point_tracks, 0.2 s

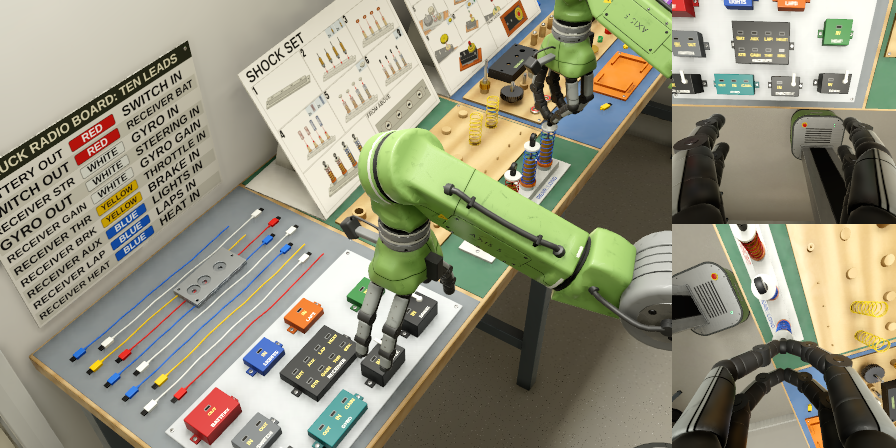R 388 -197 1291, 8 72 69, -57 -53 63, 1, tips 18 -9 145, 18 8 146, -18 4 145, -18 -5 145. L 92 120 965, 8 72 69, 61 -58 54, 126, tips 18 74 147, 18 -74 147, -18 -74 147, -18 74 147. Base. Camera 910, -8 -72 -69
0: (566.9, 49.2, 1.209)
1: (562.0, 112.7, 1.285)
2: (553.1, 107.5, 1.298)
3: (0.018, -0.009, 0.145)
4: (0.018, 0.008, 0.146)
5: (-0.018, 0.004, 0.145)
6: (-0.018, -0.005, 0.145)
10: (404.1, 251.5, 0.882)
11: (436.1, 280.3, 1.004)
12: (373.4, 353.5, 0.926)
13: (0.018, 0.074, 0.147)
14: (0.018, -0.074, 0.147)
15: (-0.018, -0.074, 0.147)
16: (-0.018, 0.074, 0.147)
base: (0.000, 0.000, 0.000)

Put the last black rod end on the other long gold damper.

0: (569.8, 52.3, 1.203)
1: (562.1, 116.4, 1.278)
2: (558.4, 109.8, 1.293)
3: (0.019, 0.011, 0.134)
4: (0.018, -0.023, 0.127)
5: (-0.018, -0.023, 0.127)
6: (-0.018, 0.023, 0.127)
10: (404.0, 251.5, 0.883)
11: (436.0, 280.3, 1.004)
12: (373.3, 353.5, 0.926)
